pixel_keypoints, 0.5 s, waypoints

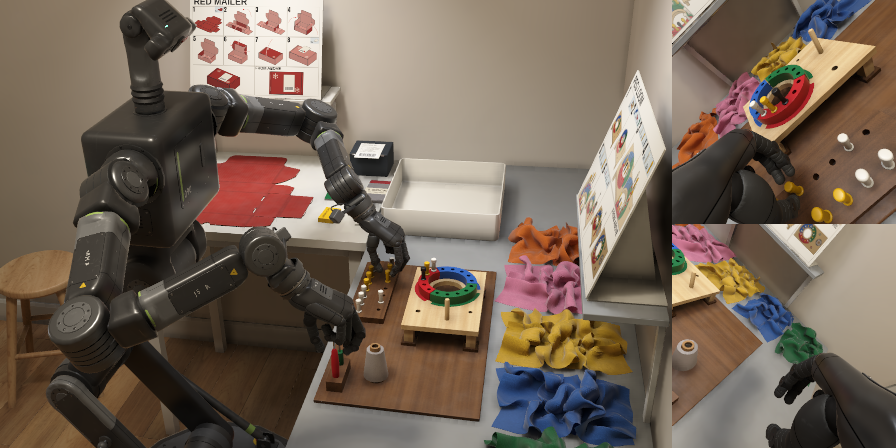R -4 207 1403, 5 89 46, 100 -2 -7, 30, tips 15 24 124, 23 69 126, 6 69 125, -10 40 66, -21 39 59. L 119 105 1918, 5 89 46, -93 -13 34, 19, tips 15 -30 124, 24 -65 125, 6 -63 125, -10 -40 66, -22 -39 59. Base. Camera 1039, -5 -89 -46

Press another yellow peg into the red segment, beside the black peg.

R493589500483678500509678500t500500500m500499500r500500500l499500500 L549500501545565500554568502t500494500i500508500m500508500r500499500l501500500 B500500500
